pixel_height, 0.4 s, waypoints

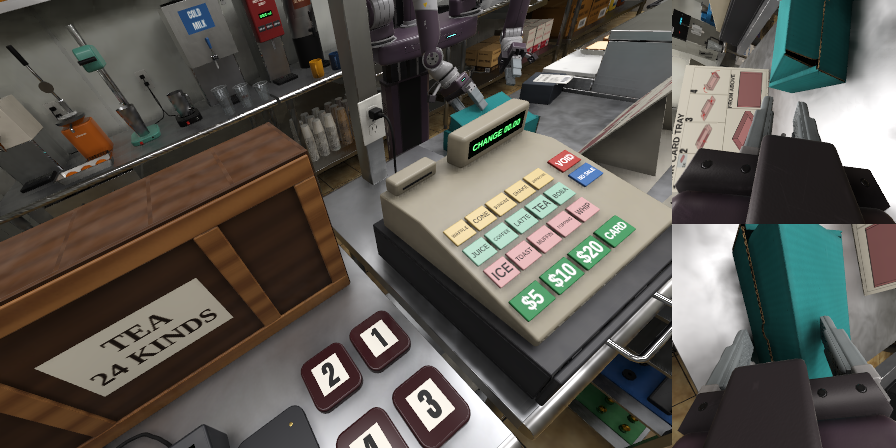R 382 469 987, 55 79 -29, 36 -53 -77, 80. L 558 439 1101, -27 38 -88, -17 88 44, 26. Base. Camera 579, -15 66 73, 97 22 0

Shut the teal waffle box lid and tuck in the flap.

R470115082500500500500 L513077140500500500500 B500500499
